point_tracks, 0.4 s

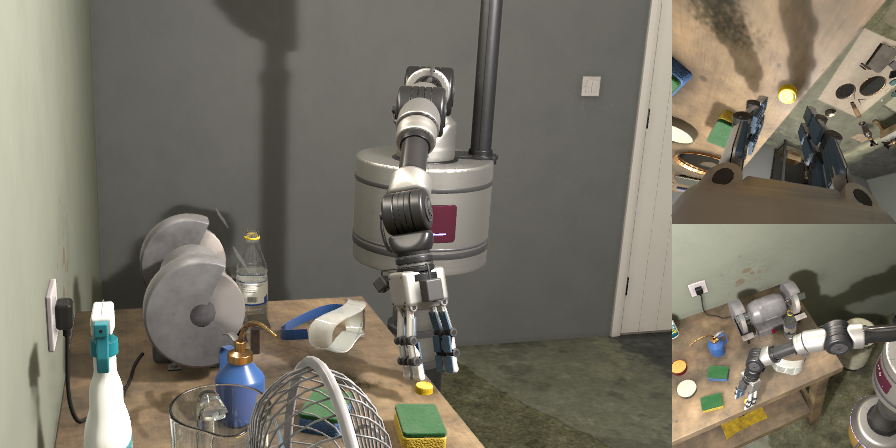R 157 234 1383, 14 99 -5, 86 -10 49, 55. Camera 622, 3 -97 -25
0: (418.1, 291.7, 1.389)
1: (410.4, 367.2, 1.365)
2: (446.6, 358.9, 1.402)

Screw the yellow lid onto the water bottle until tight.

0: (416.8, 306.5, 1.397)
1: (409.0, 381.8, 1.372)
2: (445.1, 373.2, 1.409)
